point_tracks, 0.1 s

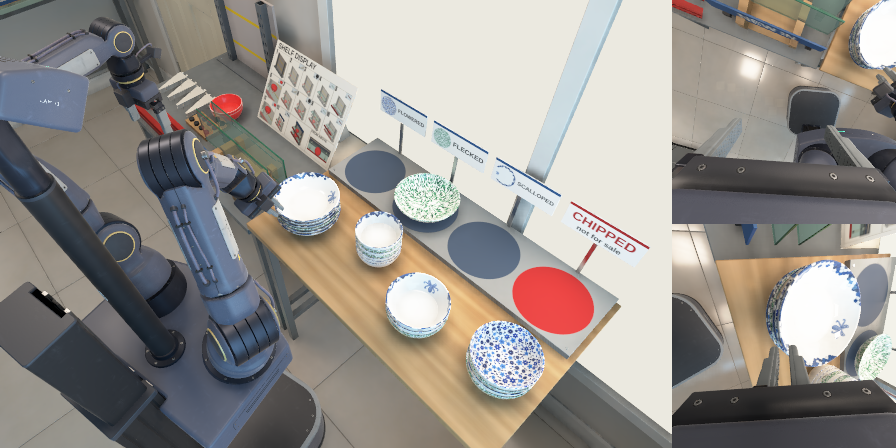R -160 -39 1247, 39 34 85, 68 -73 -2, 12. L -454 -248 1135, 5 63 77, 83 40 -38, 110. Base. Camera 1084, -5 -63 -78
0: (251.2, 190.7, 1.144)
1: (271.5, 212.8, 1.247)
2: (279.6, 204.0, 1.247)
10: (130.6, 79.5, 1.042)
11: (168.2, 130.7, 1.110)
12: (132.4, 113.8, 1.160)
base: (0.000, 0.000, 0.000)

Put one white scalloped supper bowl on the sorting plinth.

0: (234.7, 194.0, 1.138)
1: (255.4, 216.0, 1.242)
2: (263.5, 207.0, 1.243)
10: (130.4, 79.6, 1.042)
11: (168.0, 130.8, 1.110)
12: (132.2, 113.8, 1.160)
base: (0.000, 0.000, 0.001)
